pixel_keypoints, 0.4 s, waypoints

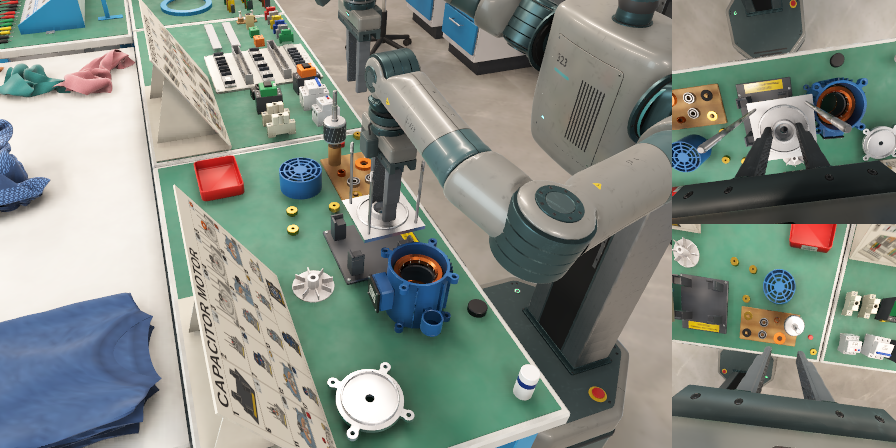R 46 -317 1227, 0 75 66, -32 -62 71, 46. L 87 -34 1018, 0 76 66, 33 62 -71, 44. Base. Camera 1621, 0 -75 -66

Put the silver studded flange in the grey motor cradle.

R521206500 L539405569541493569530468559 B500500500
